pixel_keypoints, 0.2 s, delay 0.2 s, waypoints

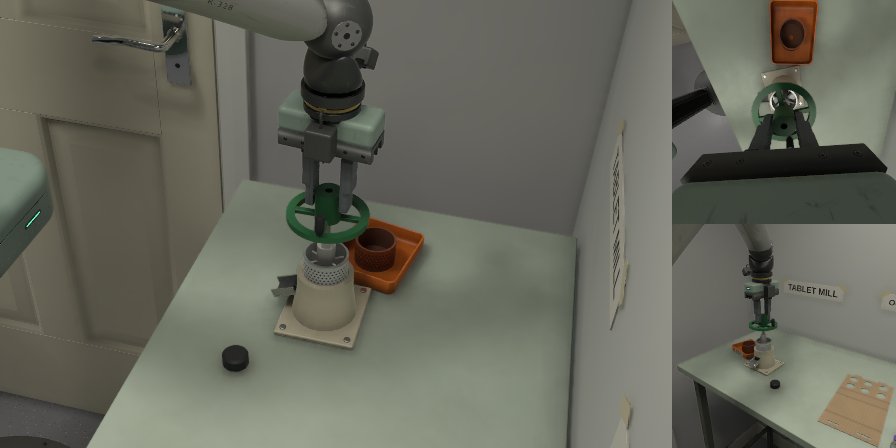R -9 -32 1045, -4 79 61, 94 24 -25, 31. Camera 806, 4 -79 -62

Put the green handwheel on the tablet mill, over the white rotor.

R495338506484465502499471510
